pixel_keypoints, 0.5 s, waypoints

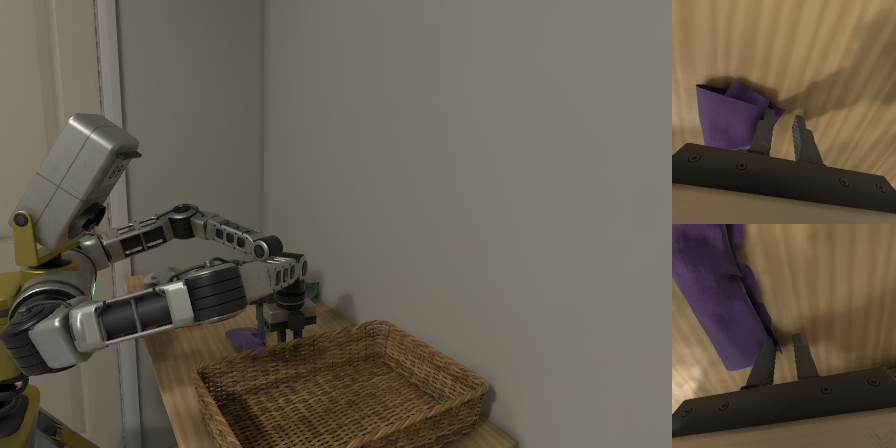R -106 298 1026, -4 98 21, 88 -7 47, 24. L -181 266 1175, -4 98 21, 88 -6 48, 24. Base. Camera 532, 4 -98 -21

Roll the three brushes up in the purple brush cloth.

R454623501 L429588500437650500422655500 B500500500
